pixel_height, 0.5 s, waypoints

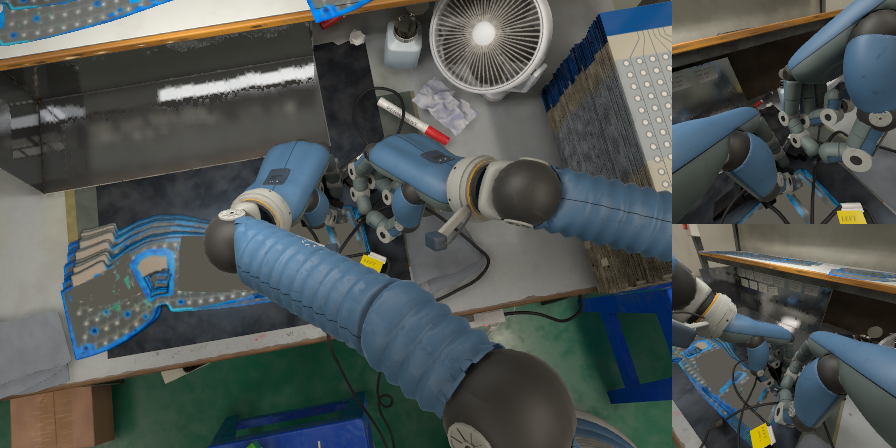R 56 959 245, -32 90 -28, -47 10 88, 0, tips 30 62 177, 34 86 179, 11 72 101, -19 70 89. L -6 1027 289, 31 95 -4, -10 -1 -100, 4, tips 26 -52 198, 30 -95 200, 11 -70 120, -18 -65 106. Camera 1066, 0 97 23, 100 0 0

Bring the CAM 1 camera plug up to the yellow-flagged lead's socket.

R368214106500500500501t501510496i502491495m500500499r500500499 L331200034498501503505t498503500i499497500m500500499r500500500
